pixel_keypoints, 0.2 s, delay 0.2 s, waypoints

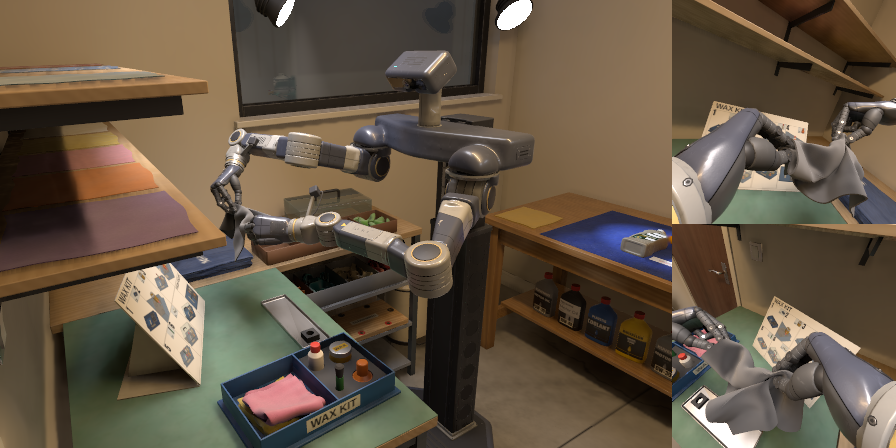R -301 -44 1390, 33 94 -8, -73 20 -65, 0, tips 16 36 125, 25 50 126, 3 47 125, -10 43 56, -22 42 51. L -224 14 1281, -56 16 81, 82 16 54, 0, tips 16 -39 126, 23 -51 126, 7 -49 127, -10 -43 56, -22 -41 51. Base. Camera 1576, -3 -94 -35

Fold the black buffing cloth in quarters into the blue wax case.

R387431505403485503397487503t502525490i496488495m501491494r500499501l501499501 L440478505422507494415503494t501481493i498508497m498510494r500500500l500500500 B500500500
